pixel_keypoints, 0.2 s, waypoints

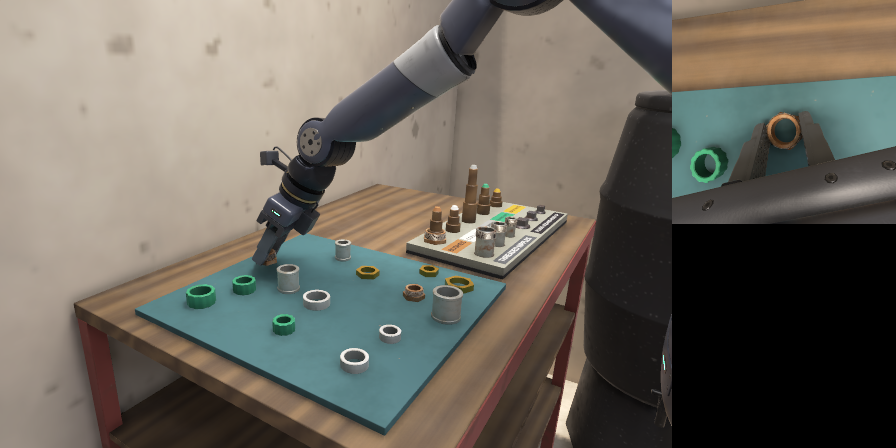R -118 48 822, -46 76 46, 38 -30 88, 33. Base. Camera 1168, 0 -95 -32

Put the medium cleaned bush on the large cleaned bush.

R479437500445524520452518485 B500500500
